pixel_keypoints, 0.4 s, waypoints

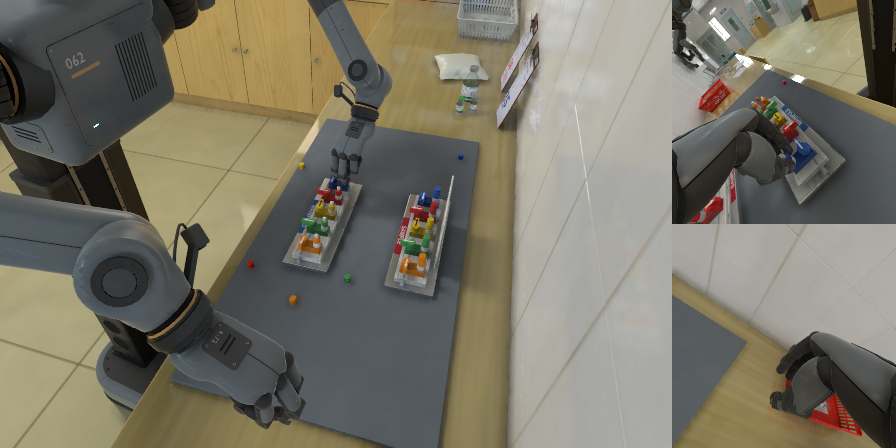R -83 194 527, 1 72 69, 93 25 -28, 28, tips 17 24 123, 25 68 125, 6 69 124, -13 40 67. L 22 -120 1110, 0 72 69, 46 -61 64, 5, tips 18 -37 123, 25 -59 124, 6 -58 124, -14 -43 57. Base. Camera 755, 0 -72 -69

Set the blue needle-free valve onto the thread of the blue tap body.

R412667500407741501448765499t500500500i500500500m500500500r500500500 L510360499512424494506425505t501474489i499514494m500513493r500500499 B500500500
